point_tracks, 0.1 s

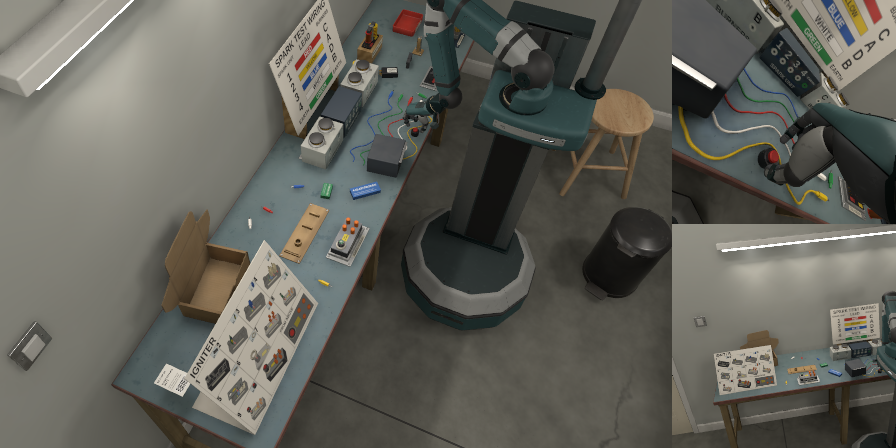R 288 -355 2164, 6 50 87, -83 -45 32, 25, tips 15 19 124, 15 75 126, 6 43 74. Base. Camera 1614, 0 -57 -82
0: (415.8, 103.6, 2.061)
1: (419.5, 128.2, 2.157)
2: (408.7, 123.2, 2.172)
3: (0.015, 0.019, 0.124)
4: (0.015, 0.075, 0.126)
5: (0.006, 0.043, 0.074)
base: (0.000, 0.000, 0.000)

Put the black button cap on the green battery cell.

0: (415.8, 106.8, 2.075)
1: (419.4, 131.1, 2.172)
2: (408.7, 126.1, 2.186)
4: (0.015, 0.075, 0.125)
